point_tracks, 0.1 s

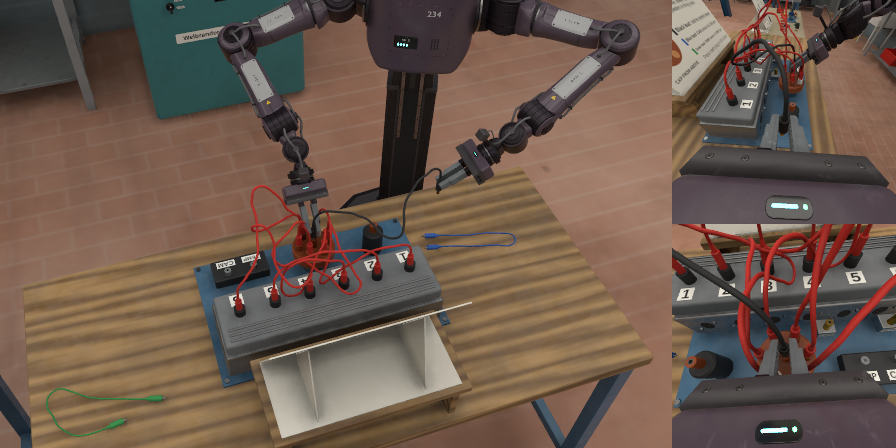R -60 10 1896, 22 97 9, -95 23 -21, 14. L 274 -110 1871, -84 52 17, -32 -72 62, 14. Base. Camera 1590, 1 -65 -76
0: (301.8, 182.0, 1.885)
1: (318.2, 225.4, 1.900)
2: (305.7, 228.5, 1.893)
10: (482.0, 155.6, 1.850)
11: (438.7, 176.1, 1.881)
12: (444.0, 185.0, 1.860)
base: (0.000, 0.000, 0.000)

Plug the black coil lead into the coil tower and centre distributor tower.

0: (302.0, 181.7, 1.884)
1: (315.9, 225.8, 1.897)
2: (308.5, 227.5, 1.892)
10: (482.1, 155.6, 1.850)
11: (439.9, 177.9, 1.877)
12: (443.0, 183.2, 1.865)
base: (0.000, 0.000, 0.001)
